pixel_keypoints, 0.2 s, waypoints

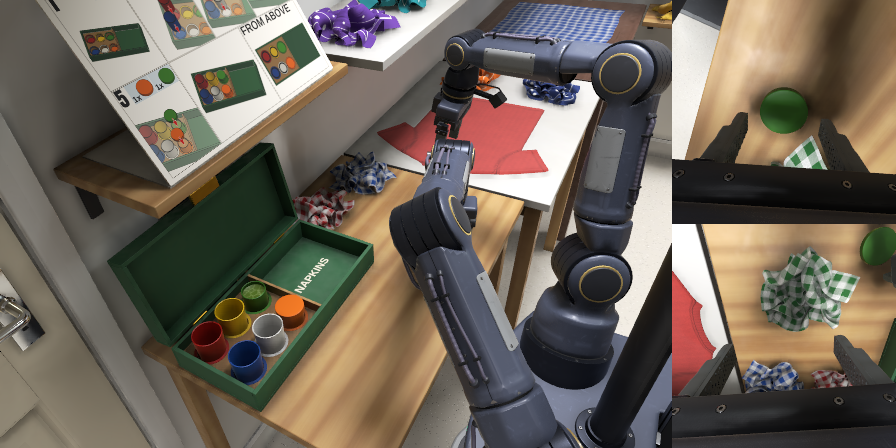R 250 -181 1147, -4 73 69, -48 59 -65, 100. L 239 45 1102, 8 77 64, -98 -6 20, 72. Base. Camera 802, -8 -77 -64

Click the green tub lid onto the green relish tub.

R619309500 L610481517588542516627546517 B500500500
